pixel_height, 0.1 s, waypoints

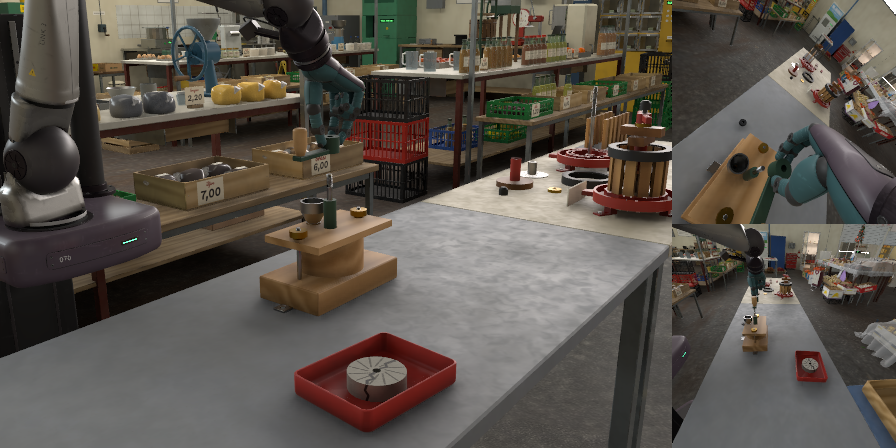R -13 180 1114, -1 100 0, 61 1 80, 21, tips 15 28 124, 24 63 125, 6 65 125, -10 43 56, -22 42 51. Base. Camera 446, 0 28 96, 100 1 0

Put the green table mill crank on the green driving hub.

R328144250500500500486t503527490i498489497m500487495r500499501l500500500 B500500500
